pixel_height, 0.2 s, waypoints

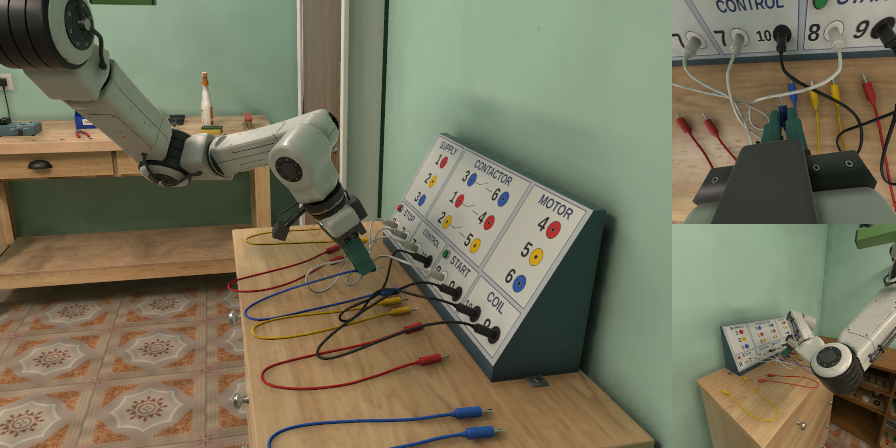R 49 392 909, 47 87 18, 35 0 -94, 11. Base. Camera 451, 0 33 94, 100 -1 0

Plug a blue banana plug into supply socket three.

R359234110498502505489 B500500500
